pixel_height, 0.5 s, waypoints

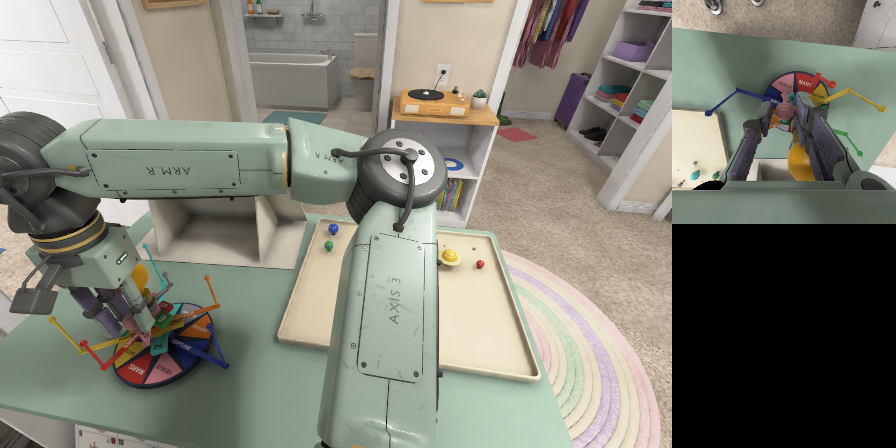R -291 372 266, 0 100 0, -100 0 8, 30. Base. Camera 532, 0 61 79, 100 0 0

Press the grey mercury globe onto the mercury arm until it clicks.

R131304188500502500500 B500500500
